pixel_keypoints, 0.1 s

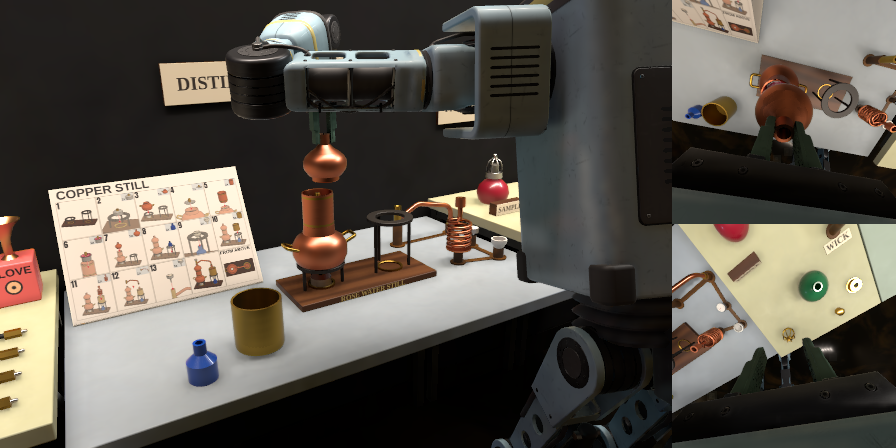R 614 -303 1268, 4 95 31, 99 -7 12, 50. L -26 -184 1073, 4 95 31, 89 -17 42, 24. Base. Camera 1257, -4 -95 -31

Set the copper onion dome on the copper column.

R746245500 L476293504483378499474380508 B500500500
